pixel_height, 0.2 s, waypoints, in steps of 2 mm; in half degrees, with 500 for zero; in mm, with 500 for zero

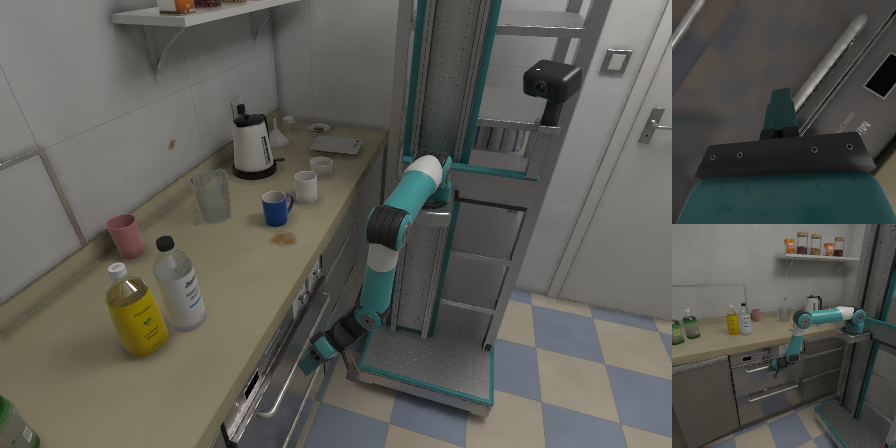R -86 937 669, -73 59 -33, -28 -71 -65, 0. Camera 1590, 0 57 83, 100 0 0

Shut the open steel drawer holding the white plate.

R302365326500501500500
